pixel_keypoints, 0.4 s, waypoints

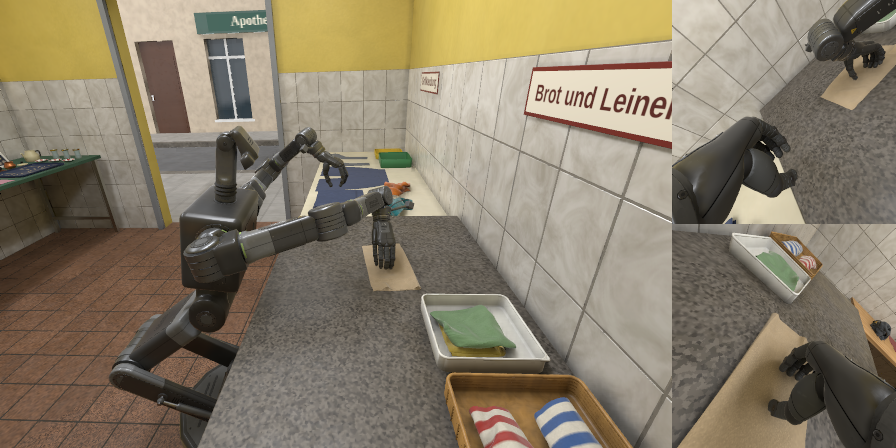R 177 127 1134, 3 91 41, 3 41 -91, 45, tips 15 17 125, 21 77 126, 4 78 125, -13 78 122, -27 80 109. L -1 -169 1383, 12 91 39, -97 2 24, 27, tips 15 -26 124, 21 -68 125, 4 -67 125, -13 -68 122, -27 -70 109. Base. Camera 604, -3 -91 -41

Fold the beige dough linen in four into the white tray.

R552508501549546506552564498t500500500i500500500m500500500r500500500l500500500 L495396500493439501505438499t500500500i500499500m500500500r500500500l499501501 B500500500
